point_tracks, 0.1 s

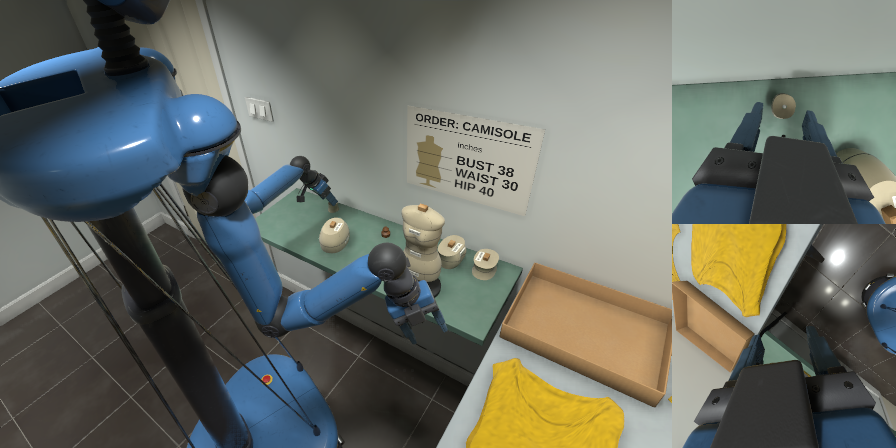R 203 237 898, 46 73 50, -88 42 20, 62. L -29 -102 1633, 45 48 75, 62 43 -65, 58. Base. Camera 1778, -10 -78 -61
0: (405.8, 294.7, 0.838)
1: (443.2, 322.2, 0.890)
2: (408.9, 336.0, 0.906)
10: (313.1, 181.1, 1.543)
11: (333.7, 201.5, 1.608)
12: (322.0, 194.1, 1.659)
base: (0.000, 0.000, 0.000)

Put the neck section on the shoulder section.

0: (405.6, 294.6, 0.838)
1: (443.1, 322.1, 0.890)
2: (408.8, 335.9, 0.906)
10: (313.6, 181.7, 1.546)
11: (334.2, 202.1, 1.610)
12: (322.5, 194.6, 1.661)
